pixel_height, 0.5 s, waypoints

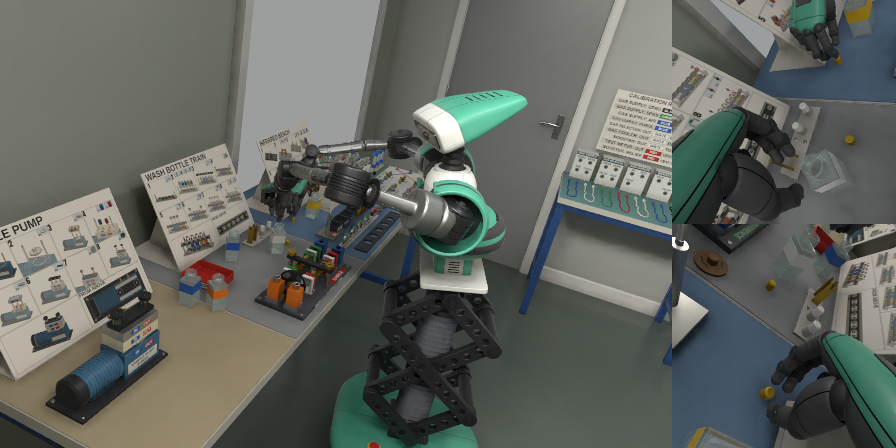R -13 839 1880, 0 100 1, -41 1 -91, 17, tips 14 30 125, 24 63 125, 6 63 125, -10 40 66, -21 39 60. L -64 743 1610, 0 100 -1, 39 -1 -92, 29, tips 15 -25 125, 24 -68 125, 6 -69 125, -10 -40 64, -21 -39 59. Base. Camera 882, 7 42 91, 99 -17 0

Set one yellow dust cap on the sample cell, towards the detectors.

R294210043500500500500t500500500i500500500m500500500r500500500l500499499 L275213138501498501499t500499499i500501500m500500500r500500501l500500500 B500500500
